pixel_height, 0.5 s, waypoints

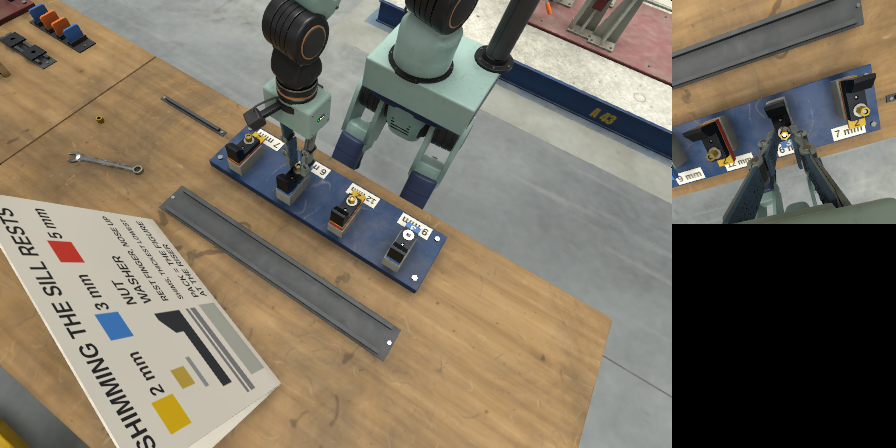R -30 587 447, 0 100 0, -81 0 58, 22. Base. Camera 689, 7 88 47, 100 -8 0

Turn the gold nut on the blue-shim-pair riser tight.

R298161101500367501500
